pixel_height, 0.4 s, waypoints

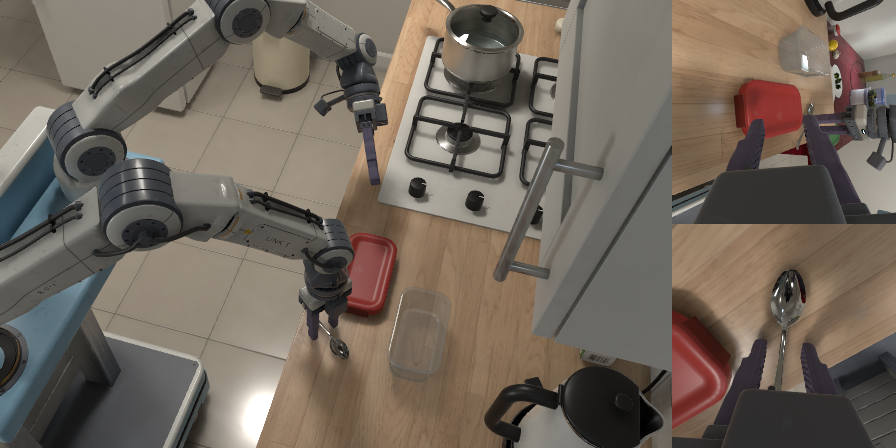R 21 1040 578, 0 100 0, -81 0 -59, 32. L 111 928 839, 16 50 -85, -13 -85 -52, 36. Camera 1056, 3 79 61, 100 -4 0

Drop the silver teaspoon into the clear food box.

R322326016500500500468 L373176127500500500500
